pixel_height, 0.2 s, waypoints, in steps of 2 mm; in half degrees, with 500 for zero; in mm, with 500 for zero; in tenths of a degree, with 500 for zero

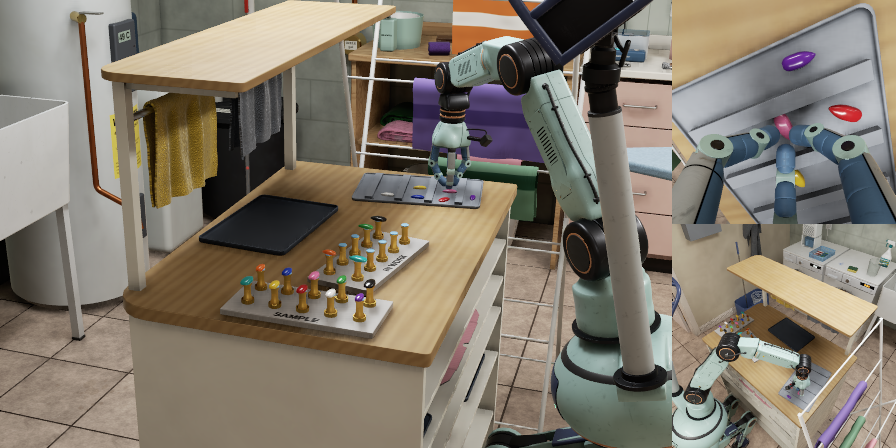R 274 719 2160, 0 100 0, -89 0 -45, 10, tips 0 -13 146, 12 7 147, -9 7 146. Base. Camera 1600, 0 36 93, 100 0 0

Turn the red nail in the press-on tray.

R448177444500518500501t500500500i500499500m497500501
